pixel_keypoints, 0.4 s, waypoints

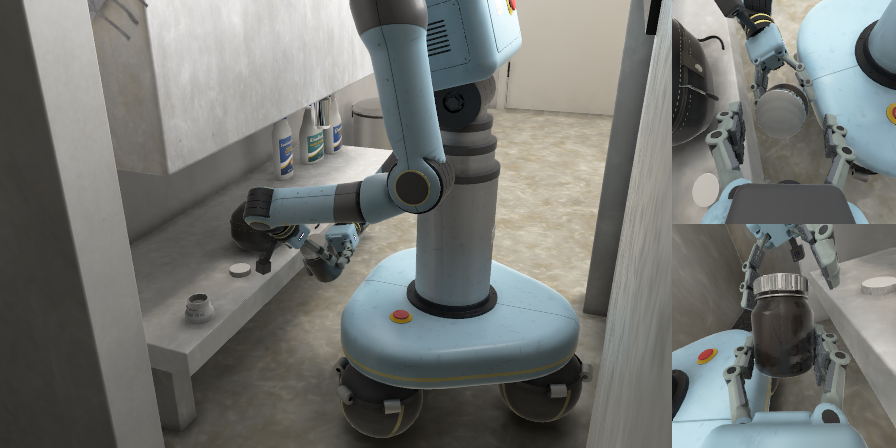R -26 94 1420, -34 49 -80, -90 9 43, 68. L -49 58 1378, 38 38 84, 75 40 -52, 94. Camera 657, -3 -92 -40

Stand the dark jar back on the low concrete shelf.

R505519500503559502473561498 L458532495505545511454544496
